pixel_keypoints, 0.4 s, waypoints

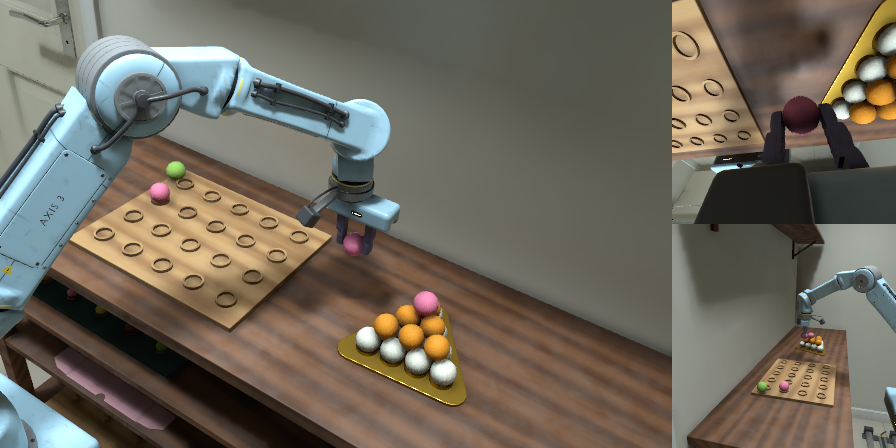R 14 20 1040, -8 79 60, 86 36 -36, 35. Base. Camera 758, 8 -80 -59

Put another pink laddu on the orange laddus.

R580482409552570415584589415
